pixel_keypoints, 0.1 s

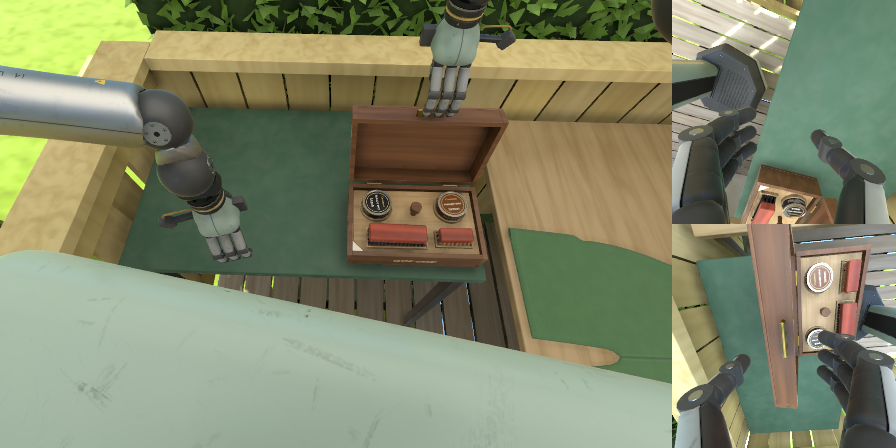R 201 -264 653, 0 45 89, -3 89 -45, 78, tips 0 -49 145, 23 47 147, 0 47 147, -23 47 147. L -212 23 683, 2 43 90, -23 -88 43, 63, tips 0 41 145, 23 -40 146, 0 -40 146, -23 -40 146. Base. Head 12 64. Camera 797, 0 -44 -90

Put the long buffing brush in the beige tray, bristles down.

R619215507597277506602328505t500500500i500500500m500500500r500500500 L380472504398486505401542501t500500500i500500500m500500500r500500500 B501499501 E500500
